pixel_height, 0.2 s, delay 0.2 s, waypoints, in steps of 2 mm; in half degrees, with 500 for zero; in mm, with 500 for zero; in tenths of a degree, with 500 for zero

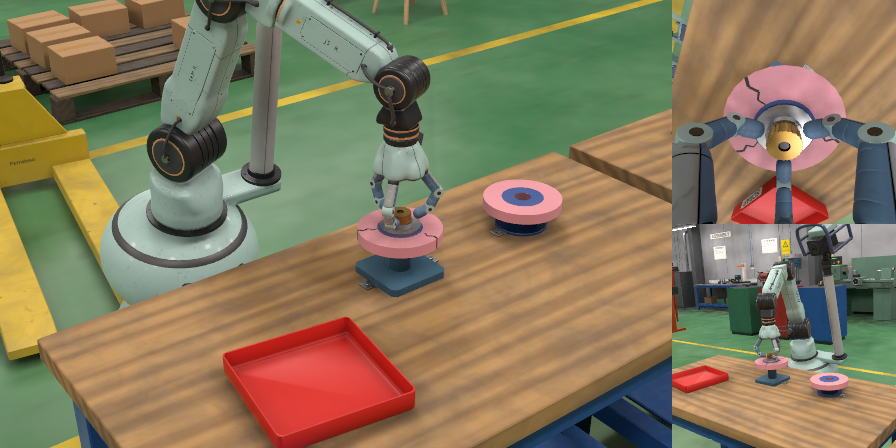R 93 825 1526, 0 100 0, 63 0 -78, 47, tips 0 -32 132, 27 16 132, -27 15 132. Base. Camera 1786, -1 48 88, 100 2 0

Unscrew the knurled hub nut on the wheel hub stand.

R399217481500497500490t500506500i495497500m505497500 B501500500
